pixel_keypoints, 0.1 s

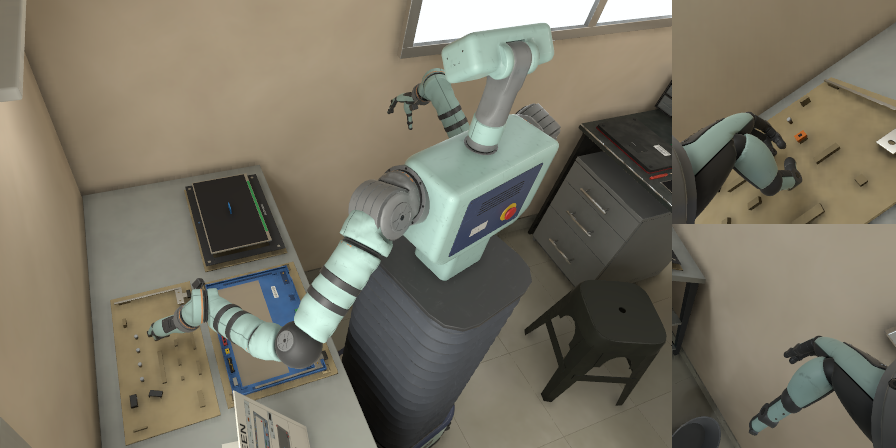R 208 -341 1626, -9 68 73, -59 -63 51, 81, tips 13 -10 103, 18 89 104, 3 90 105. L -422 275 1265, -18 45 87, 93 -22 31, 8, tips 15 -25 91, 15 -54 92, 5 -36 62. Base. Camera 2005, 9 -67 -73

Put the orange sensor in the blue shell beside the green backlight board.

R570294500573354500553330500 L316640500326658499318661501t500500499m500500500 B500500500
